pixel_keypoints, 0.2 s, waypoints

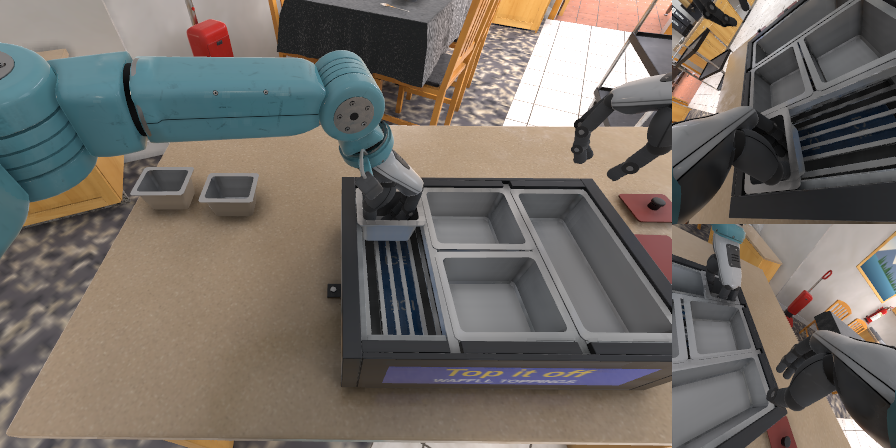R 350 -83 423, 0 64 77, -58 -63 52, 27, tips 15 26 125, 21 68 125, 4 67 125. L 69 1 496, -20 71 68, -89 16 -43, 17, tips 15 -32 124, 21 -64 125, 4 -64 125. Base. Head 0 50. Camera 458, 0 -64 -77

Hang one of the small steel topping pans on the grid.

R834269501778419503746393498t500500500i500500500m500500500 L571404504525506491560496515t502521502i500500500m499484501 B500499500 E501500
